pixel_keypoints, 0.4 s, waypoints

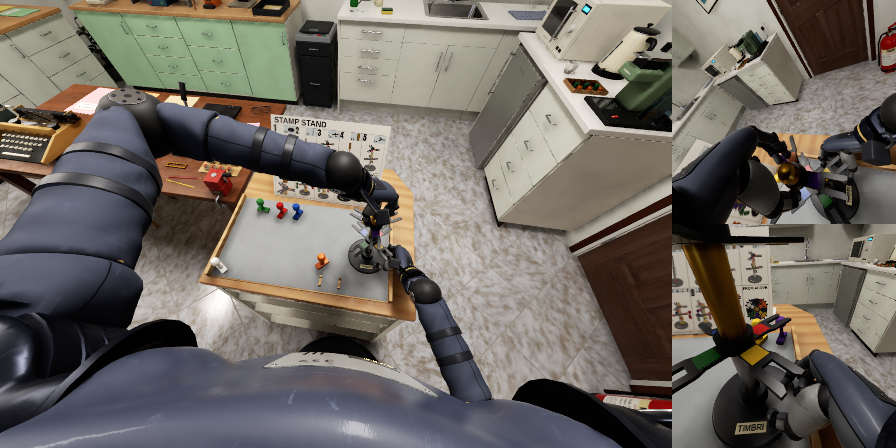R 147 114 745, -54 17 82, 47 -75 47, 21, tips 18 22 124, 16 72 125, 6 44 73, -10 41 65, -21 40 59. L 106 -17 577, 0 55 84, -86 43 -29, 41, tips 15 -19 124, 24 -75 125, 7 -75 125, -10 -40 66, -22 -39 59. Base. Head 8 57. Camera 717, 0 -54 -84

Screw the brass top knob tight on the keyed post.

R571547507540561502545542509t498499500i499501500m500500500r500500499l500500500 L549440503538505485541473518t500501500i500500500m500500500r500500500l500500500 B500500501
